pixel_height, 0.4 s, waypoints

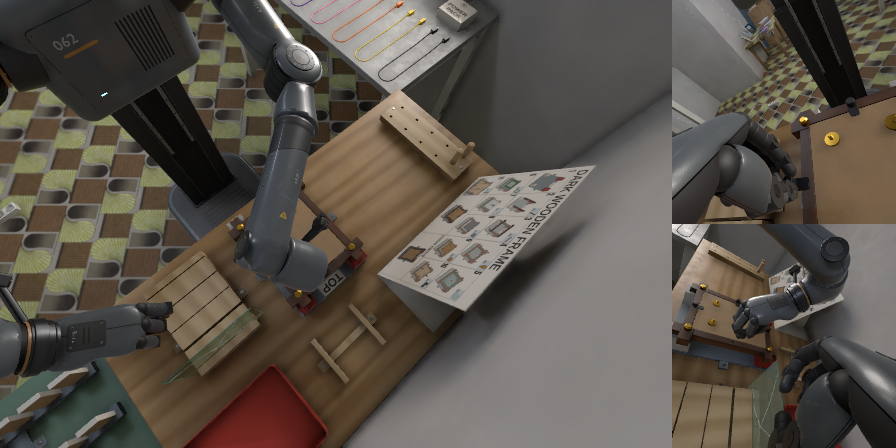R -285 558 22, 1 100 0, 97 -1 23, 9, tips 17 28 108, 25 64 109, 6 44 75, -13 40 66. L -124 684 165, 1 100 0, 92 -1 -39, 1, tips 16 -39 123, 25 -60 125, 6 -55 124, -14 -43 56. Base. Camera 805, 4 94 34, 100 -4 0

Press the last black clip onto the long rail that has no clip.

R147323247500500500499t500500500i500500500m500500500r500500500 L267258108499500500499t502484494i499512496m500505497r500500500 B500500500
